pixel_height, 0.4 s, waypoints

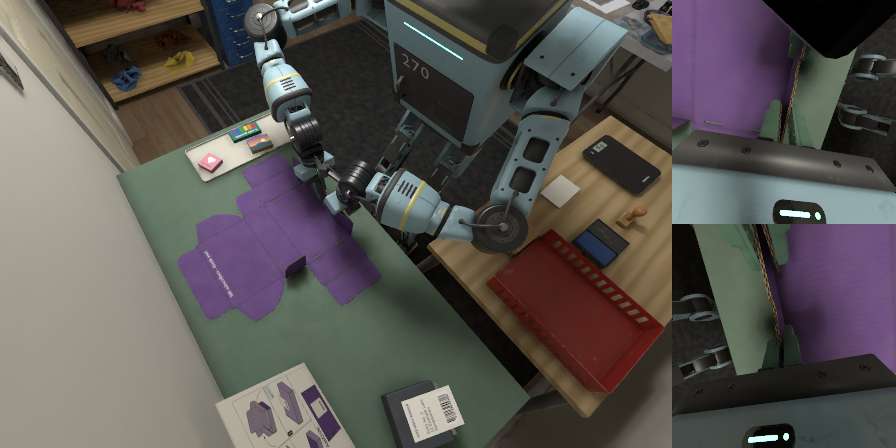R -11 821 558, 20 94 -29, -80 -1 -60, 3. L 36 789 487, -18 96 22, 80 1 59, 14. Base. Camera 857, 4 87 48, 100 -4 0

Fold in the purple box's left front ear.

R321195030501500500497 L333202070507501504499 B500500500
